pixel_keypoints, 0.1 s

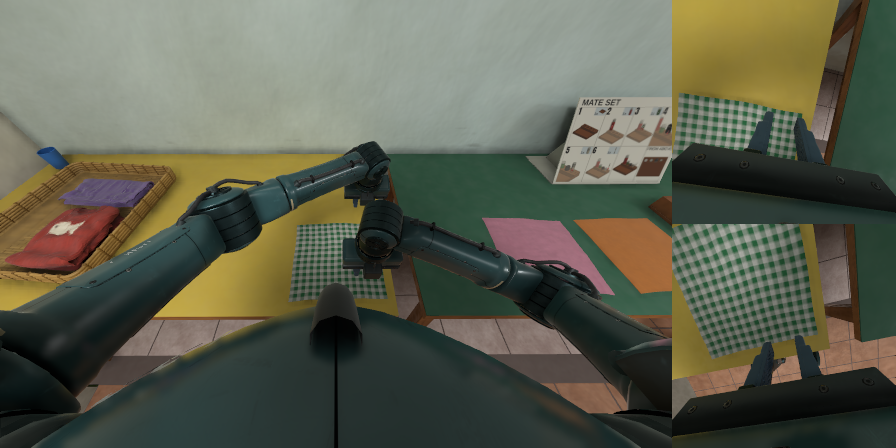R 68 108 528, 0 51 86, 100 0 0, 31. L 78 -62 672, 2 33 94, 100 0 -2, 30. Base. Head 0 50. Camera 587, 0 -64 -77

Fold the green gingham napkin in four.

R535535500 L530436500 B498482501 E500499
